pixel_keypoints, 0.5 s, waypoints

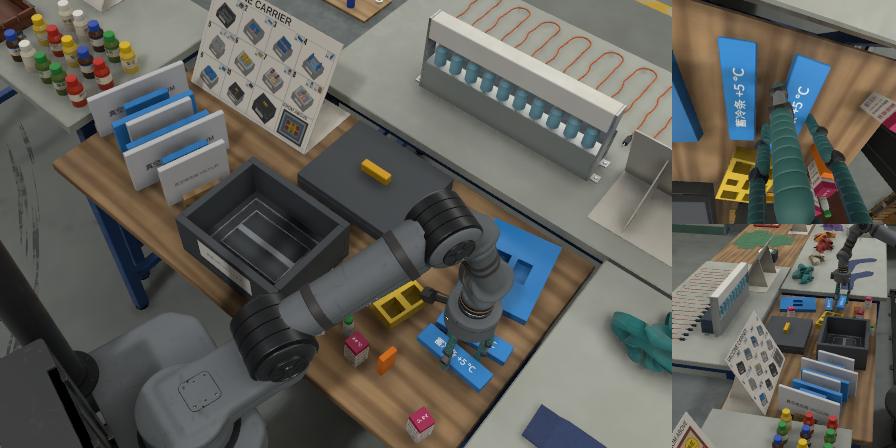R 250 261 1422, -2 59 81, 26 79 -56, 65. Base. Camera 1345, 2 -59 -81

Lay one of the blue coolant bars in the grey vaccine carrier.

R614584454598607456612657457 B500500500
